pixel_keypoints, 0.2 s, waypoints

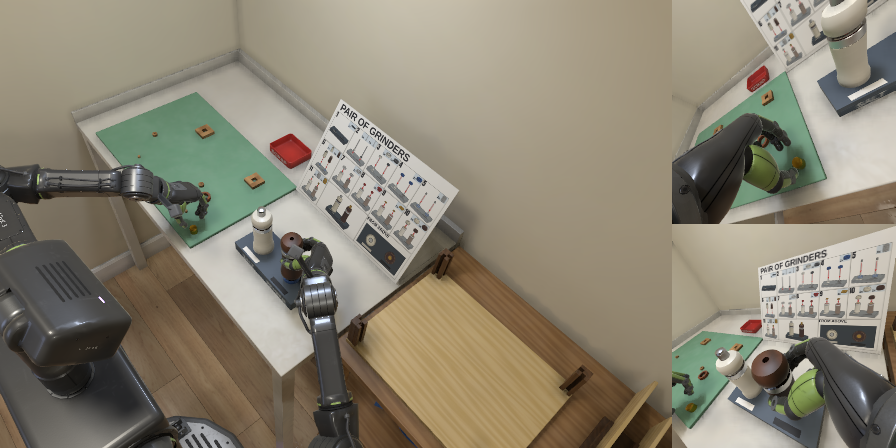R -98 70 1191, -65 -5 76, 65 -56 52, 41, tips 16 17 124, 24 73 125, 6 74 125, -10 43 56, -22 42 51. L -375 -15 1322, -7 64 77, -65 56 -52, 34, tips 15 -22 124, 24 -71 125, 6 -71 125, -10 -40 66, -21 -39 59. Base. Camera 1113, 7 -63 -78

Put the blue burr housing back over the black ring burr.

R490552504451553507464537500t502532491i498486497m500484495r500499500l501499501 L349443500347500498365481501t500500500i500500500m500500500r500500500l500500500 B500500500
